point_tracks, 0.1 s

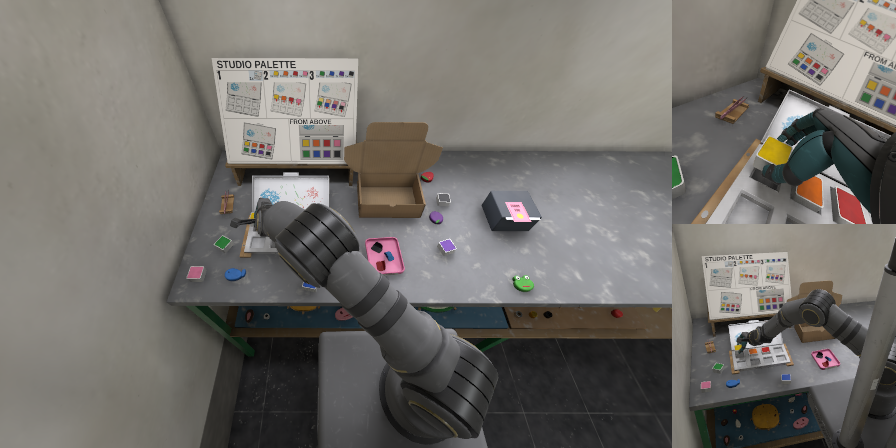R -237 -19 846, -43 42 80, 5 -87 48, 33, tips 13 15 104, 17 61 105, 4 61 105. Base. Head -1 54. Camera 732, 0 -59 -81
0: (266.3, 197.2, 0.750)
1: (255.3, 224.4, 0.833)
2: (258.5, 209.2, 0.859)
3: (0.013, 0.015, 0.104)
4: (0.017, 0.061, 0.105)
5: (0.004, 0.061, 0.105)
base: (0.000, 0.000, 0.000)
head: (-0.025, 0.942)

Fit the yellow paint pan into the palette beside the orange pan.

0: (266.4, 197.2, 0.750)
1: (255.8, 222.2, 0.837)
2: (258.1, 211.1, 0.856)
3: (0.015, 0.034, 0.100)
4: (0.018, 0.049, 0.102)
5: (0.004, 0.054, 0.104)
